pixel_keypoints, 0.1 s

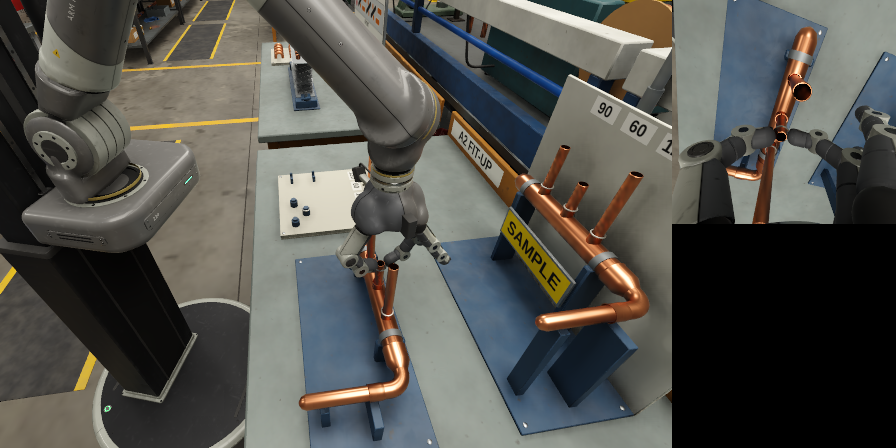R 80 71 614, 1 75 66, 92 -27 29, 14, tips 0 -23 158, 30 100 173, 0 14 160, -30 109 170. Camera 587, -1 -75 -66

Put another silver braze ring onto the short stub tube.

R550482503539564506550558500t500504498i500500500m500494497r500502499
